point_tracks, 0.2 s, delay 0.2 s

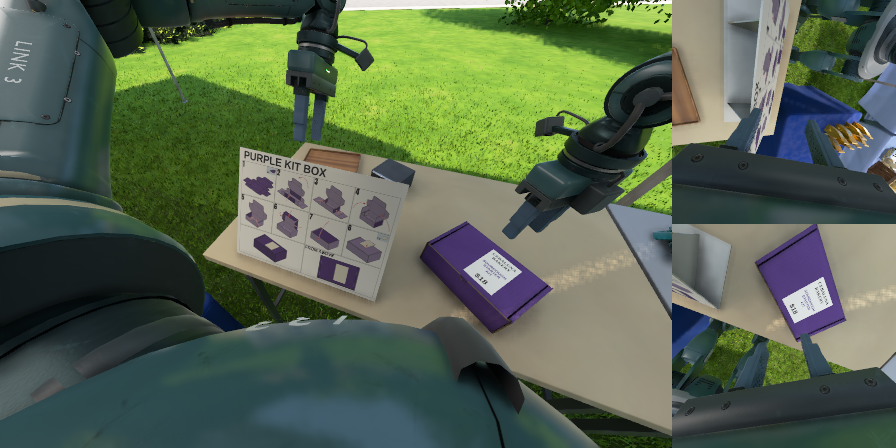R 318 5 376, 0 66 75, 96 -20 18, 44. L -53 -176 438, -15 89 42, -34 35 -87, 60. Base. Head 26 49. Camera 560, 0 -66 -75
0: (584.5, 165.1, 0.286)
1: (508.7, 230.0, 0.371)
2: (539.9, 222.3, 0.382)
10: (314.8, 59.6, 0.388)
11: (297.7, 133.3, 0.403)
12: (316.2, 133.1, 0.473)
base: (0.000, 0.000, 0.000)
head: (0.451, 0.850)

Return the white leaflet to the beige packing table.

0: (584.6, 165.1, 0.286)
1: (508.6, 230.0, 0.370)
2: (539.9, 222.3, 0.381)
10: (275.7, 17.0, 0.277)
11: (272.4, 126.6, 0.335)
12: (300.9, 110.6, 0.387)
